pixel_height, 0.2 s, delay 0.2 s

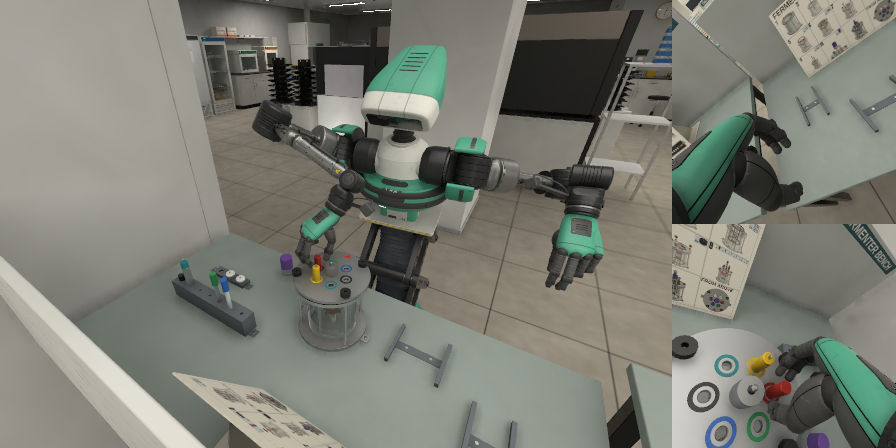R -52 486 643, -3 100 0, -88 -2 -47, 33, tips 15 23 124, 24 70 125, 6 71 125, -10 41 60, -22 41 54. L 476 440 519, -1 100 0, 45 0 89, 46, tips 15 -16 124, 24 -77 125, 6 -77 125, -10 -40 66, -22 -39 60. Base. Camera 703, 0 51 86, 100 1 0

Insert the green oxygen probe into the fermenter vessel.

R317256223500500500501t500499500i500501500m500501500r501498504l501498504 L552274263500500500499t500500500i500500500r500500500l500500500 B500500500
